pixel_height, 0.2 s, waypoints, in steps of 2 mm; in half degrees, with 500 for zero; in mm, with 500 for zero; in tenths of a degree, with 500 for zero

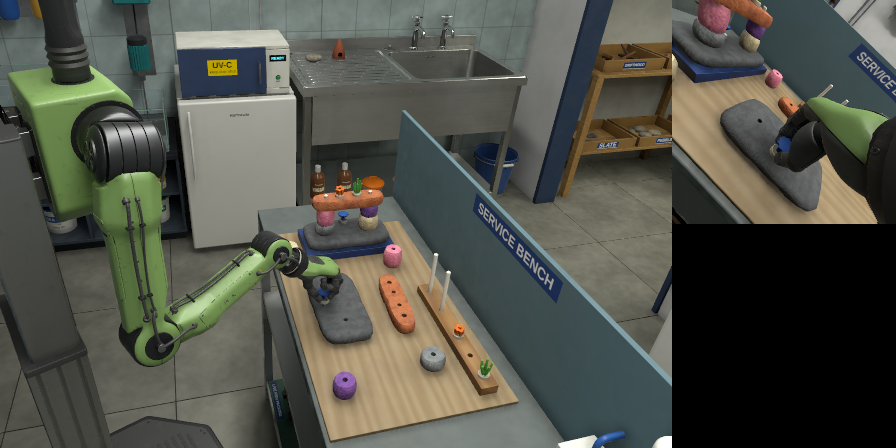R 7 841 1000, 16 99 4, 85 -16 51, 11, tips 14 33 124, 23 60 126, 6 59 125, -10 43 56. Base. Camera 1767, 2 54 84, 100 -4 0

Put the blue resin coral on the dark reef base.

R323294461500500500489t502514496i498489496m500495498r500500500 B500500500
